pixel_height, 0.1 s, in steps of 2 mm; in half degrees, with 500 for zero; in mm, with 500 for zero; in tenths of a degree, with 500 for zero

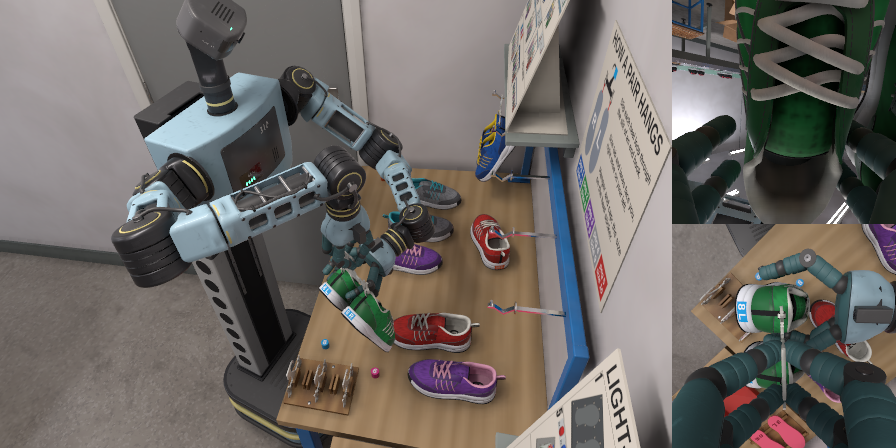R -52 679 642, -2 100 10, 82 -4 57, 0, tips 19 -6 131, 19 6 130, -19 6 131, -19 -6 130. L -80 798 671, -80 24 -55, 58 8 -81, 67, tips 18 41 131, 19 -41 131, -19 -41 131, -19 41 131. Base. Camera 1835, -8 67 73, 99 12 0

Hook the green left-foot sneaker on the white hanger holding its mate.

R348256578500500500501t500521489i500464468m500462471r500536468 L346281520500500500499t500499500i500500500m500499500r500500500 B500500500
